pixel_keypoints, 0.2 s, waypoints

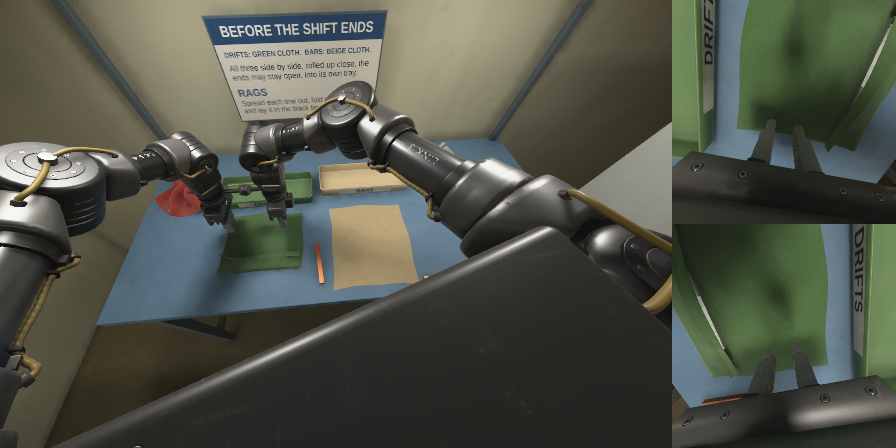R -173 -11 745, 1 60 80, -10 -79 60, 24. L -343 4 735, 1 60 80, 10 79 -60, 24. Base. Head -23 57. Camera 670, 0 -54 -84

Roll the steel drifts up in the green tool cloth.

R439451517447494524448478520 L381458518396500525397483520 B500500500 E501500
